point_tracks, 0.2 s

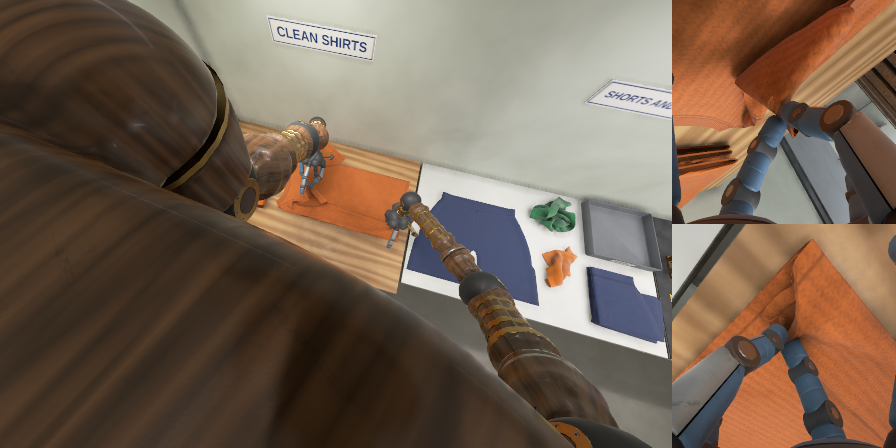R 296 5 1157, 0 33 94, -96 -26 9, 0, tips 0 -9 182, 116 0 177, 0 9 182, -115 0 177. L -138 -206 1163, -19 86 47, 96 26 -9, 0, tips 0 10 179, 129 0 171, 0 -10 181, -116 0 177. Base. Head 38 70. Camera 1936, 0 -33 -94
0: (398.5, 215.6, 1.044)
1: (394.2, 224.5, 1.156)
2: (390.4, 223.5, 1.158)
3: (0.000, -0.009, 0.182)
4: (0.116, 0.000, 0.177)
5: (0.000, 0.009, 0.182)
6: (-0.115, 0.000, 0.177)
10: (311.5, 160.3, 1.106)
11: (310.2, 183.8, 1.162)
12: (306.5, 182.8, 1.163)
13: (0.000, 0.010, 0.179)
14: (0.129, 0.000, 0.171)
15: (0.000, -0.010, 0.181)
16: (-0.116, 0.000, 0.177)
base: (0.000, 0.000, 0.000)
head: (0.655, 1.227)

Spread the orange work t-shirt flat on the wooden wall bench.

0: (398.6, 215.3, 1.044)
1: (394.3, 224.3, 1.157)
2: (390.5, 223.3, 1.158)
3: (0.000, 0.023, 0.161)
5: (0.000, -0.032, 0.152)
10: (311.8, 160.2, 1.107)
11: (310.6, 183.5, 1.165)
12: (306.9, 182.5, 1.167)
13: (0.000, -0.015, 0.163)
14: (0.130, 0.000, 0.170)
15: (0.000, 0.027, 0.151)
16: (-0.115, 0.000, 0.177)
